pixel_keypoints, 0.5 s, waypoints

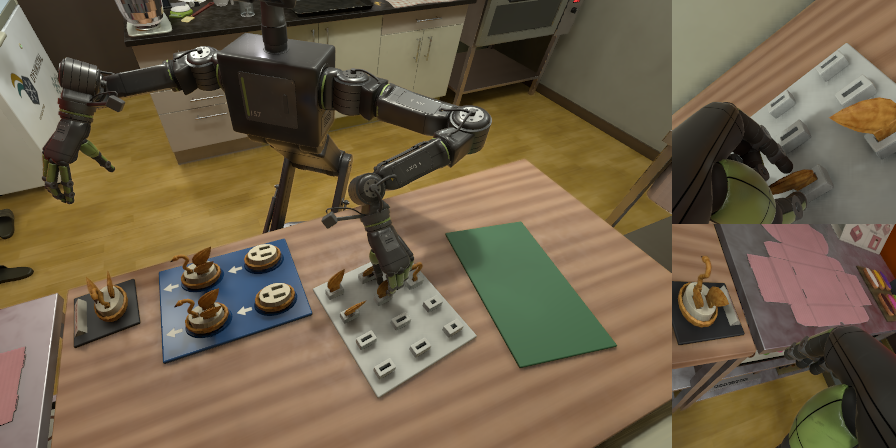R -560 -95 801, -2 69 72, -38 66 -64, 96, tips 15 -12 123, 21 106 124, 4 106 125, -13 107 122, -28 104 102. L 110 139 794, 4 76 65, -48 -55 68, 9, tips 15 -30 124, 16 -64 125, 6 -43 75, -10 -40 66, -22 -40 59. Base. Camera 728, 2 -68 -73

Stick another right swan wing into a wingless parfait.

R226368500 L550533500545586496550595504t499493500i500508500m500500500r500500500l500500500 B500500500
